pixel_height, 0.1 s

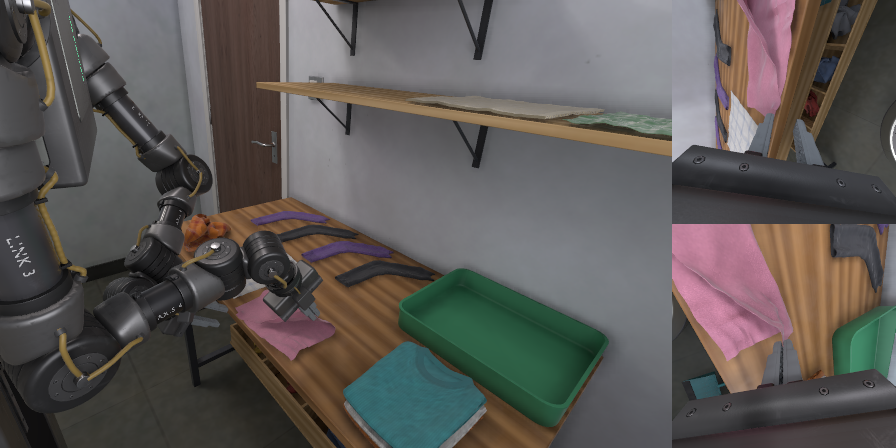R -26 495 622, 40 85 35, 63 -53 56, 2. L -251 556 673, 59 61 52, -46 79 -41, 29. Base. Camera 585, 2 41 91, 100 -5 0

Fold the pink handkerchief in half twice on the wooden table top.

R311312089500500500498 L217314029500500500504 B500500500
